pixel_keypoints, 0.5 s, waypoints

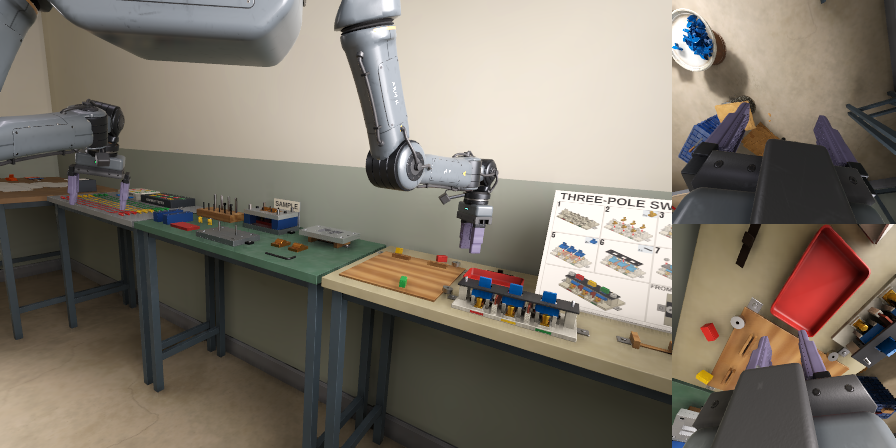R 375 63 978, -5 98 20, 19 21 -96, 40. L -598 -56 879, -26 92 29, 89 11 44, 94. Base. Camera 334, 5 -98 -21

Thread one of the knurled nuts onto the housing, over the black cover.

R624481592612535584628542596 B500500500
